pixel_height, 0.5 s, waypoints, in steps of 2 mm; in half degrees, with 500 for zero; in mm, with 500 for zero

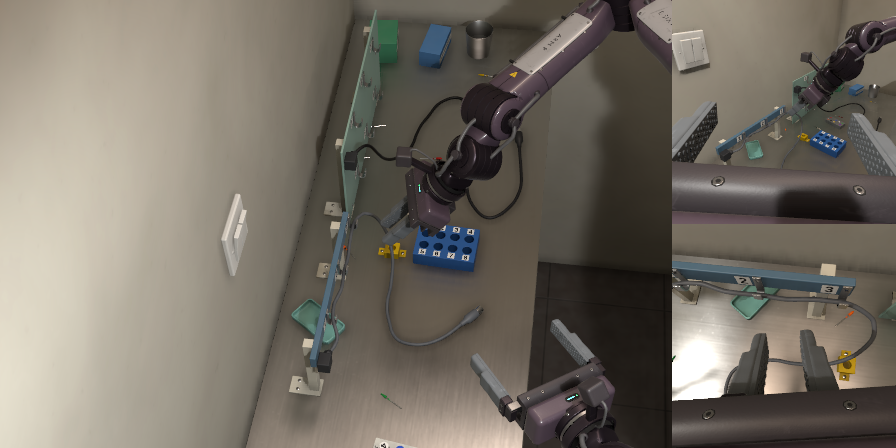R -5 1380 1107, -64 77 -3, -3 1 100, 26. L 153 1162 733, -46 7 89, 89 9 45, 110. Camera 2381, -5 77 63, 100 7 0

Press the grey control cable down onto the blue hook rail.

R355276493501517492479 L519348609500500500500
